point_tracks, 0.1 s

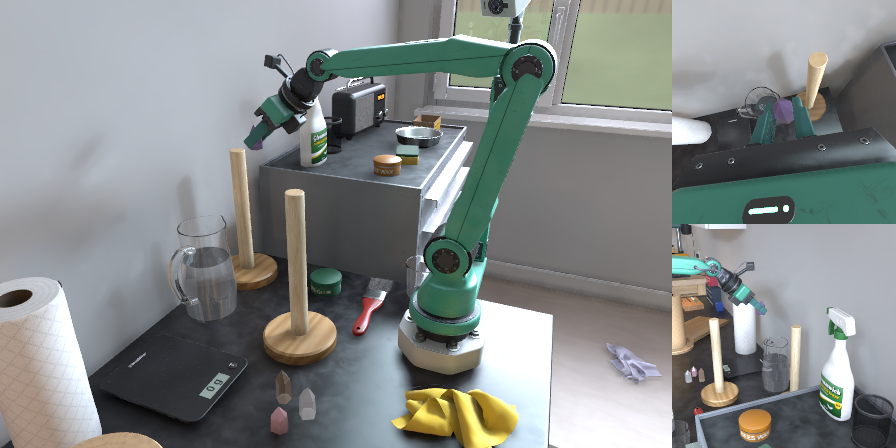R -164 -172 995, -66 50 56, 41 -39 83, 24. Camera 1398, 0 -91 -42
0: (290.1, 100.3, 0.927)
1: (248.4, 140.9, 0.977)
2: (260.0, 135.6, 1.013)

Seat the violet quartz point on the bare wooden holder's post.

0: (307.3, 107.4, 0.882)
1: (262.5, 151.2, 0.925)
2: (270.4, 146.1, 0.957)
